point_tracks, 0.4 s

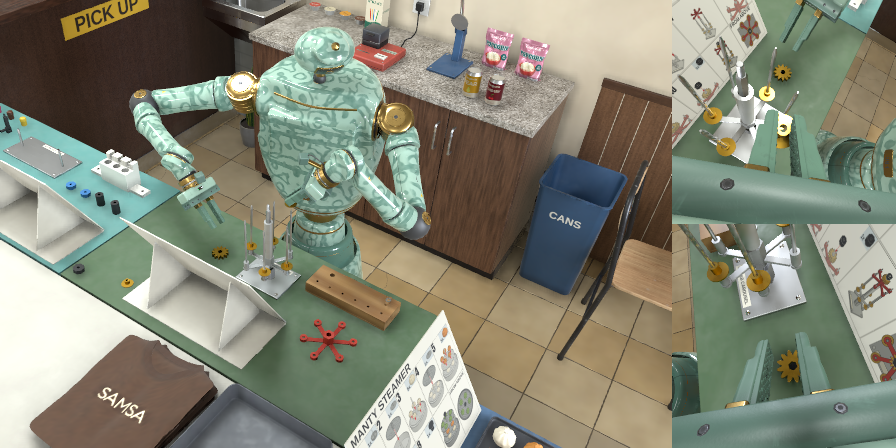R -346 -6 1913, 51 85 14, -61 47 -64, 24. L -122 -69 1794, -73 41 55, 22 -61 76, 13. Base. Camera 1356, 6 -77 -63
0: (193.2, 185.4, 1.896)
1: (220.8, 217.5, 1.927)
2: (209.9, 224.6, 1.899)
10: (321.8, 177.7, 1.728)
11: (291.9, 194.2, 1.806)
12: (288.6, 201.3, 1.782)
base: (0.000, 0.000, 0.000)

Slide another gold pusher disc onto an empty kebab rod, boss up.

0: (193.1, 185.4, 1.896)
1: (220.7, 217.5, 1.927)
2: (209.8, 224.6, 1.899)
10: (322.0, 179.5, 1.718)
11: (291.3, 197.4, 1.791)
12: (289.2, 201.8, 1.776)
